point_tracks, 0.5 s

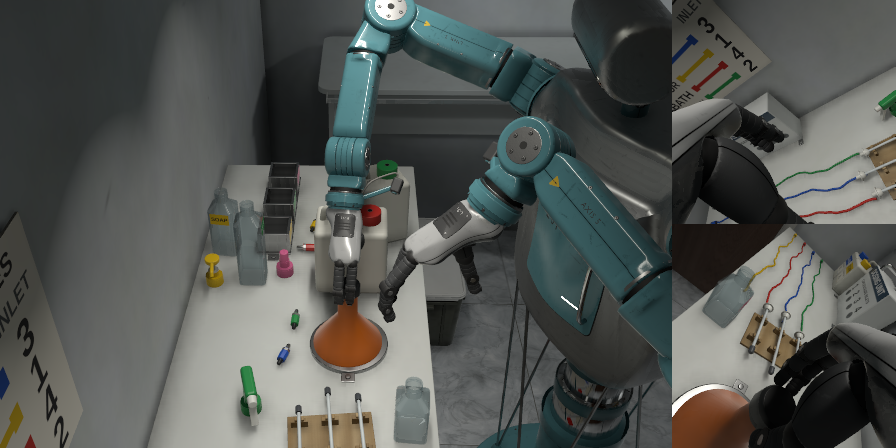R 22 107 1272, 2 80 60, -16 60 -79, 46, tips 15 16 125, 21 77 126, 4 77 126. L 118 89 910, 1 80 60, 95 -19 24, 96, tips 15 12 123, 21 -106 124, 4 -106 125. Base. Camera 1790, -1 -80 -60
0: (347.6, 229.9, 1.200)
1: (350.7, 272.6, 1.298)
2: (345.3, 298.0, 1.246)
3: (0.015, 0.016, 0.125)
4: (0.021, 0.077, 0.126)
5: (0.004, 0.077, 0.126)
10: (437.5, 216.3, 0.839)
11: (473.0, 284.9, 0.924)
12: (386.5, 305.2, 0.896)
13: (0.015, 0.012, 0.123)
14: (0.021, -0.106, 0.124)
15: (0.004, -0.106, 0.125)
base: (0.000, 0.000, 0.000)

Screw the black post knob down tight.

0: (347.9, 229.6, 1.201)
1: (336.4, 275.1, 1.294)
2: (360.5, 294.9, 1.252)
4: (0.021, 0.078, 0.126)
5: (0.004, 0.078, 0.126)
10: (437.3, 215.9, 0.839)
11: (472.8, 284.5, 0.925)
12: (386.4, 304.8, 0.897)
